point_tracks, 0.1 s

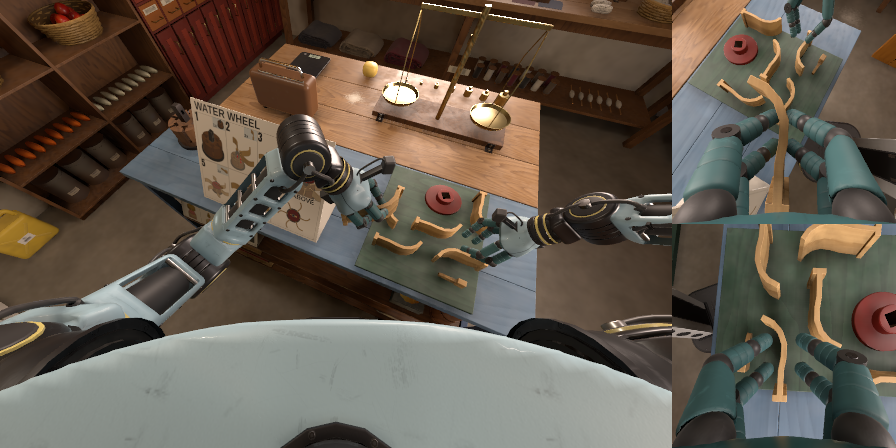R 341 52 562, -43 27 86, 34 -83 44, 23, tips 19 -20 131, 19 20 131, -19 20 131, -19 -20 131. L 81 -27 471, 57 34 75, 9 88 -46, 3, tips 19 8 131, 19 -11 131, -19 -11 131, -19 8 130. Base. Camera 633, 0 -46 -89
0: (526.8, 232.3, 0.459)
1: (470.3, 251.3, 0.553)
2: (471.7, 236.2, 0.572)
3: (0.019, -0.020, 0.131)
4: (0.019, 0.020, 0.131)
5: (-0.019, 0.020, 0.131)
6: (-0.019, -0.020, 0.131)
10: (342.3, 182.9, 0.381)
11: (374.3, 214.7, 0.465)
12: (372.5, 205.3, 0.476)
13: (0.019, 0.008, 0.131)
14: (0.019, -0.011, 0.131)
15: (-0.019, -0.011, 0.131)
16: (-0.019, 0.008, 0.130)
base: (0.000, 0.000, 0.000)

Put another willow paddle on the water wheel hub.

0: (521.4, 235.2, 0.472)
1: (467.1, 253.3, 0.566)
2: (468.6, 238.7, 0.585)
3: (0.019, -0.019, 0.131)
10: (342.3, 182.7, 0.381)
11: (374.1, 213.9, 0.467)
12: (372.6, 205.7, 0.476)
13: (0.019, -0.015, 0.117)
14: (0.019, 0.024, 0.108)
15: (-0.019, 0.024, 0.108)
16: (-0.019, -0.023, 0.109)
